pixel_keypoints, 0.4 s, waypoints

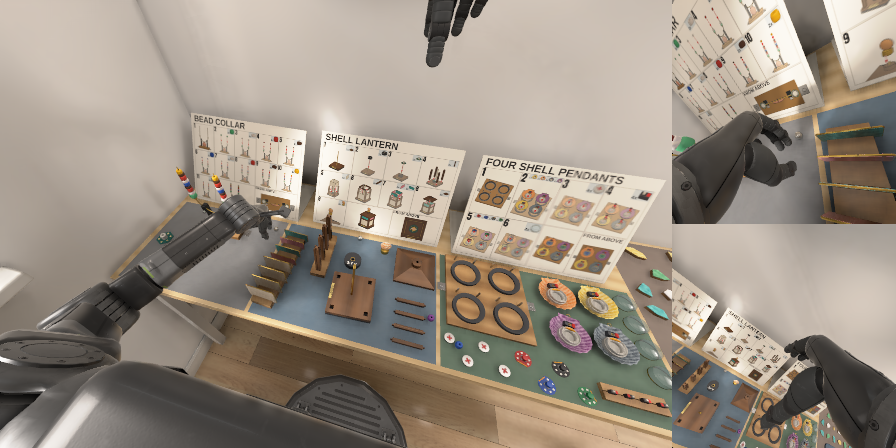R 115 -215 285, 0 65 76, 25 -74 63, 96, tips 15 -12 123, 21 106 124, 4 106 125, -13 107 122, -28 104 102. L -223 23 787, 1 65 76, 13 75 -64, 23, tips 15 -28 125, 24 -66 125, 7 -66 125, -10 -40 66, -21 -39 59. Base. Head 15 49. Camera 656, 0 -65 -76

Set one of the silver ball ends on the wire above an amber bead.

R643071499t500500500 L427457504435504507435492499t500500500i500500500m500500499r500500500l500500500 B500500500 E500500
